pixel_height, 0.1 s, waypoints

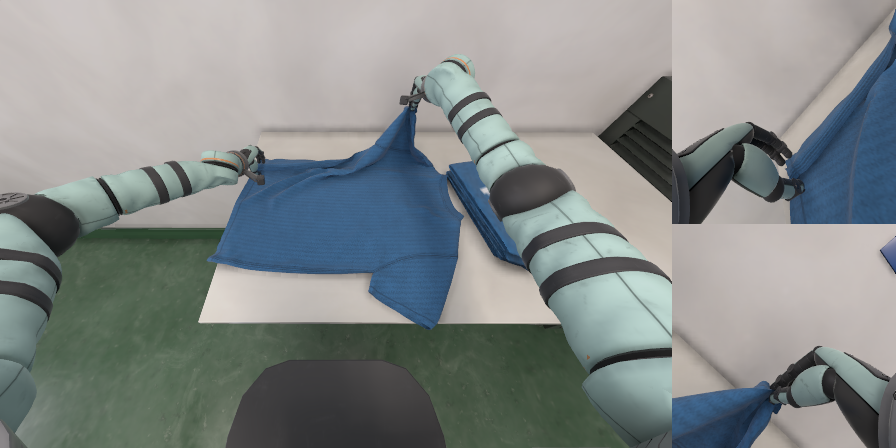R 224 333 656, 2 93 37, 4 -37 93, 0, tips 13 34 106, 18 43 106, 3 40 106. L -236 469 548, 3 93 38, -8 38 -92, 28, tips 12 -19 104, 18 -59 105, 3 -60 105. Base. Head 0 45. Camera 518, 0 82 58, 100 0 0

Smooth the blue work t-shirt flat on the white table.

R412104185500500500500t507545469i496471482m502484489 L260165048495500500506t500504500i500496500m500497500 B501500500 E500499
